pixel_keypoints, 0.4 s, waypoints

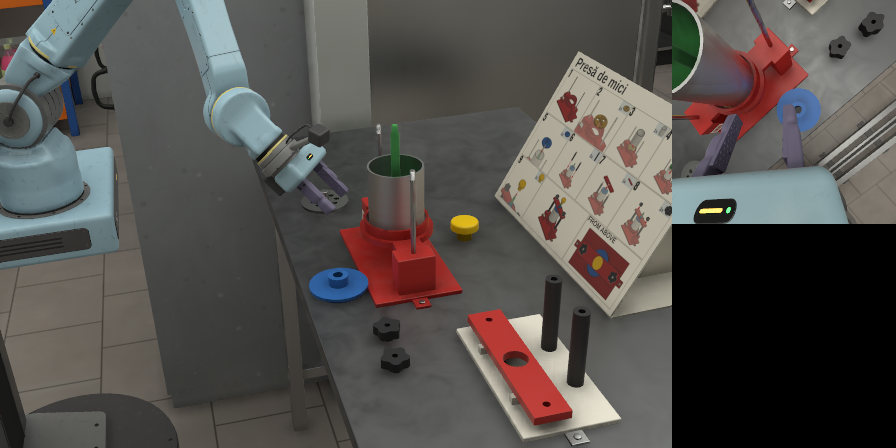R -13 -30 1322, 71 70 11, -34 47 -82, 50. Base. Camera 736, -5 -88 -47

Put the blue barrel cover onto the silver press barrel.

R424465518486534512465567515
